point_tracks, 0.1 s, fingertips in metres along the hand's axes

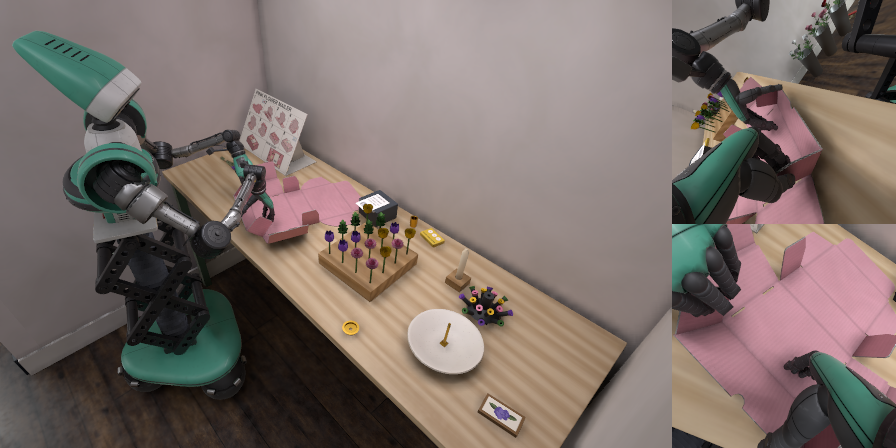R -325 -31 1568, -50 79 36, 67 9 73, 96, tips 15 -12 123, 21 104 125, 4 107 125, -13 107 122, -28 104 102. L -376 -153 1681, 13 72 68, -39 -60 70, 0, tips 16 -38 124, 21 -51 125, 4 -51 125, -12 -48 122, -28 -49 110. Base. Camera 1026, -1 -77 -64
0: (266.1, 190.3, 1.525)
1: (240.3, 213.5, 1.526)
2: (264.5, 216.6, 1.611)
3 thumb: (0.015, -0.012, 0.123)
4 index: (0.021, 0.104, 0.125)
5 middle: (0.004, 0.107, 0.125)
6 ring: (-0.013, 0.107, 0.122)
7 little: (-0.028, 0.104, 0.102)
10: (237.8, 163.6, 1.600)
11: (245.6, 185.6, 1.688)
12: (246.7, 188.1, 1.674)
13 thumb: (0.016, -0.038, 0.124)
14 index: (0.021, -0.051, 0.125)
15 middle: (0.004, -0.051, 0.125)
16 ring: (-0.012, -0.048, 0.122)
17 little: (-0.028, -0.049, 0.110)
base: (0.000, 0.000, 0.000)

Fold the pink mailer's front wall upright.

0: (267.0, 192.7, 1.532)
1: (240.5, 215.1, 1.529)
2: (264.2, 218.9, 1.616)
4 index: (0.021, 0.105, 0.124)
5 middle: (0.005, 0.124, 0.122)
6 ring: (-0.012, 0.107, 0.122)
7 little: (-0.028, 0.105, 0.103)
10: (245.8, 163.0, 1.613)
11: (249.0, 186.1, 1.697)
12: (250.2, 188.6, 1.683)
13 thumb: (0.018, -0.059, 0.116)
14 index: (0.020, -0.042, 0.122)
15 middle: (0.004, -0.047, 0.124)
16 ring: (-0.012, -0.045, 0.120)
